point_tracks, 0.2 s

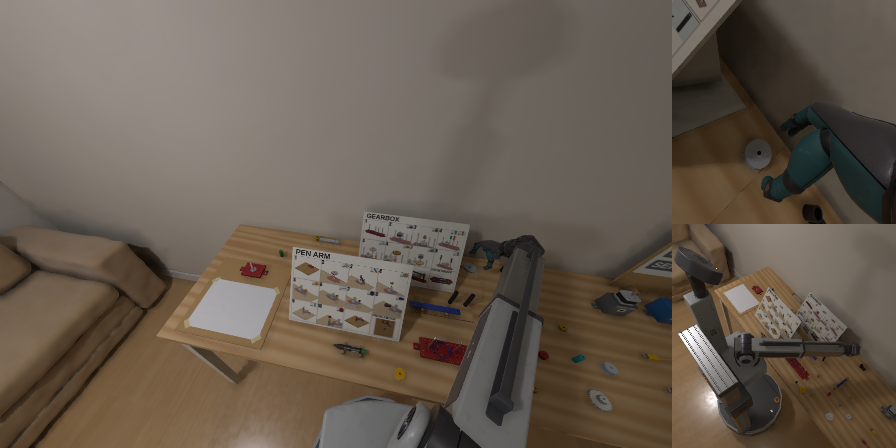R 637 156 996, 0 74 68, -16 -67 73, 74, tips 15 3 122, 24 92 122, 6 92 123, -9 31 78, -19 32 71. Base. Camera 872, 0 -73 -68
0: (491.2, 239.7, 0.915)
1: (485.2, 266.7, 0.962)
2: (472.0, 250.2, 1.030)
3: (0.015, 0.003, 0.122)
4: (0.024, 0.092, 0.122)
5: (0.006, 0.092, 0.123)
6: (-0.009, 0.031, 0.078)
7: (-0.019, 0.032, 0.071)
base: (0.000, 0.000, 0.000)

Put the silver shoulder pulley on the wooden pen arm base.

0: (489.7, 241.6, 0.923)
1: (483.7, 268.1, 0.972)
2: (470.8, 251.5, 1.039)
3: (0.015, 0.003, 0.123)
4: (0.024, 0.091, 0.123)
7: (-0.018, 0.032, 0.071)
